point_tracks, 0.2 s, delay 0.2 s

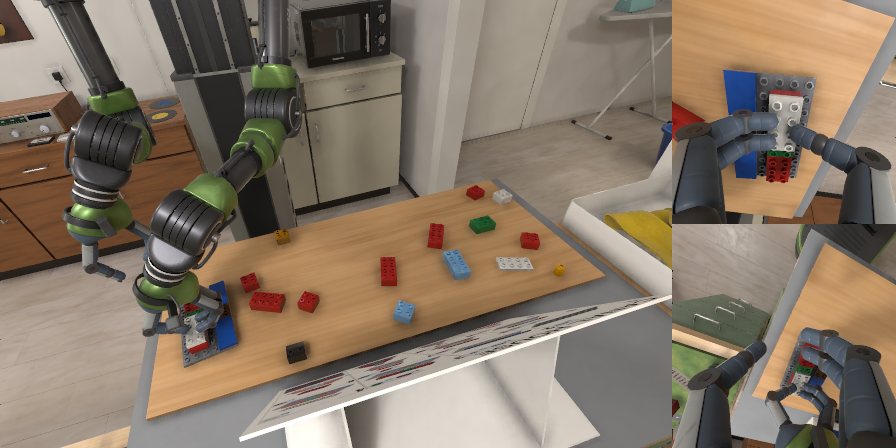R -379 78 619, 9 76 65, 71 -50 50, 37, tips 0 -28 146, 12 26 146, -12 27 147. L -257 191 597, 9 77 64, -91 32 -26, 11, tips 0 14 127, 12 -14 126, -12 -14 126. Camera 547, -9 -76 -64
0: (97.4, 214.9, 0.541)
1: (116.9, 273.4, 0.604)
2: (147.9, 256.0, 0.633)
3: (0.000, -0.028, 0.146)
4: (0.012, 0.026, 0.146)
5: (-0.012, 0.027, 0.147)
10: (165.7, 285.9, 0.521)
11: (184.3, 332.1, 0.593)
12: (201.9, 325.2, 0.601)
13: (0.000, 0.014, 0.127)
14: (0.012, -0.014, 0.126)
15: (-0.012, -0.014, 0.126)

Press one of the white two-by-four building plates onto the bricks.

0: (95.9, 217.1, 0.539)
1: (115.7, 275.4, 0.603)
2: (146.8, 257.9, 0.631)
4: (0.012, 0.026, 0.147)
10: (157.2, 275.8, 0.502)
11: (168.9, 327.6, 0.571)
12: (204.5, 313.9, 0.587)
13: (0.000, 0.029, 0.130)
14: (0.012, -0.030, 0.131)
15: (-0.012, -0.028, 0.131)
